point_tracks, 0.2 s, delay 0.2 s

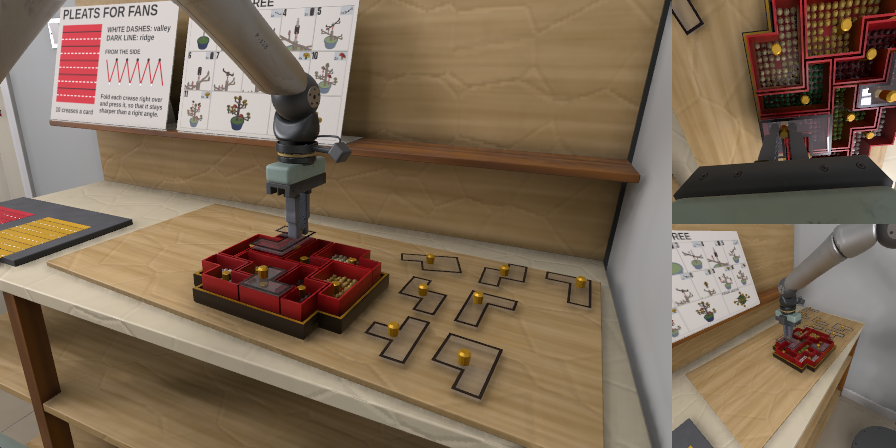R -66 9 767, -1 94 33, -50 28 -82, 13. Base. Camera 346, 1 -94 -33
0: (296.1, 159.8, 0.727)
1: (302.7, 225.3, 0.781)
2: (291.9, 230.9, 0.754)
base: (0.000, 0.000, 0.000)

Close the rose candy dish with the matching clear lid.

0: (296.2, 165.3, 0.730)
1: (300.8, 231.2, 0.779)
2: (294.2, 234.8, 0.762)
